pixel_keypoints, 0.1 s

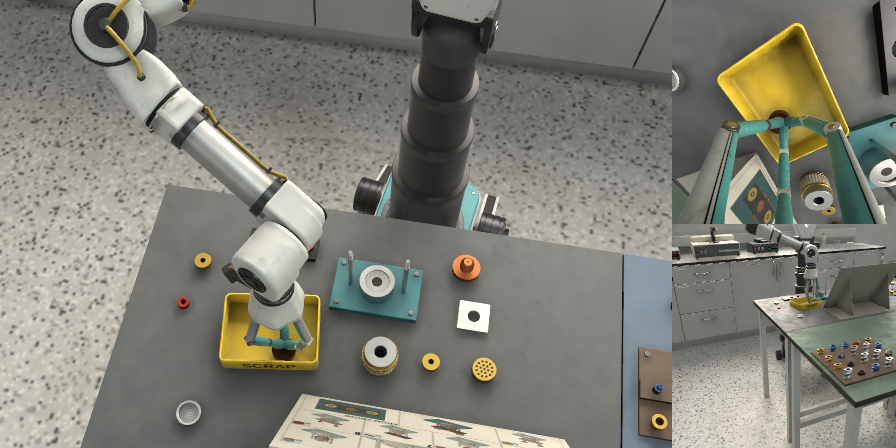R -86 193 1332, 2 50 87, 88 -42 22, 0, tips 0 -5 199, 4 2 200, -4 2 200. Base. Camera 2065, -1 -49 -87

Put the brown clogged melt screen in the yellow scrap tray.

R437623505434672504451659506t500512495i483490492m517490492 B500500500
